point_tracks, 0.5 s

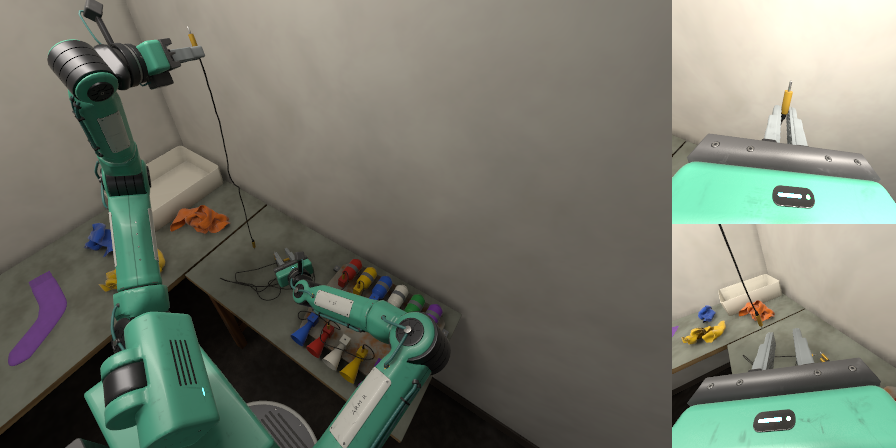R -178 101 1081, -49 -47 74, 87 -37 34, 27. L -287 -346 661, 57 -49 66, 79 8 -61, 10. Base. Camera 1145, 1 -65 -76
0: (295.8, 274.6, 0.993)
1: (274.9, 256.2, 1.073)
2: (287.8, 250.6, 1.089)
10: (136.6, 62.4, 0.582)
11: (197.7, 50.7, 0.652)
12: (190.2, 54.2, 0.670)
base: (0.000, 0.000, 0.000)

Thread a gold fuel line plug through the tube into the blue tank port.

0: (295.5, 274.4, 0.994)
1: (274.6, 256.0, 1.074)
2: (287.6, 250.4, 1.090)
10: (136.0, 62.7, 0.583)
11: (195.8, 51.4, 0.656)
12: (190.7, 53.7, 0.668)
